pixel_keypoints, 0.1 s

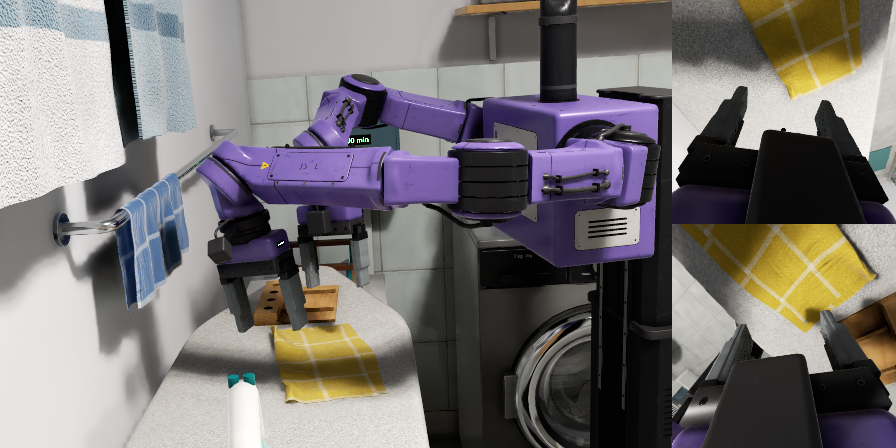R 2 88 1241, 12 99 9, -87 6 49, 80. L -90 133 1072, 23 95 21, 86 -10 -50, 80. Base. Camera 612, -7 -97 -23

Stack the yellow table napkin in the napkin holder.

R505472491535586485486581496 L411516512457640506405635518
